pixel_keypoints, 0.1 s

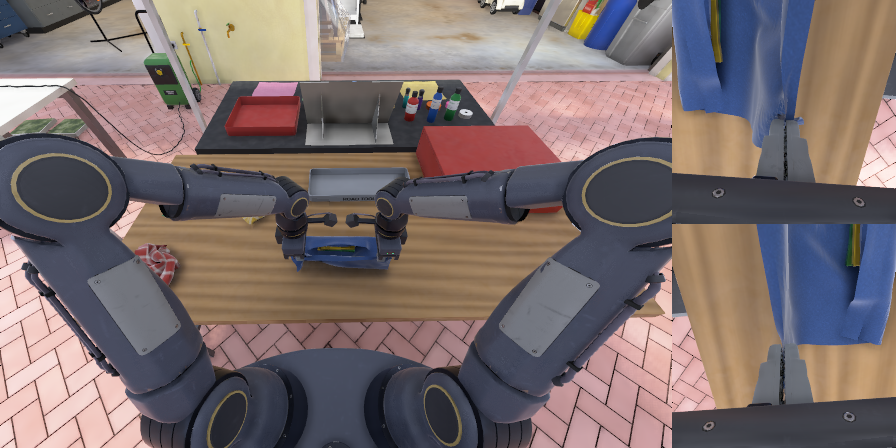R 122 87 673, 0 62 78, 0 -78 62, 2. L -98 85 673, 0 62 79, 1 79 -62, 1. Base. Head 0 52. Camera 693, 0 -62 -78

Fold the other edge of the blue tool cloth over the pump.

R551491506544536509543530501 L457489507463534510464528502 B500500500
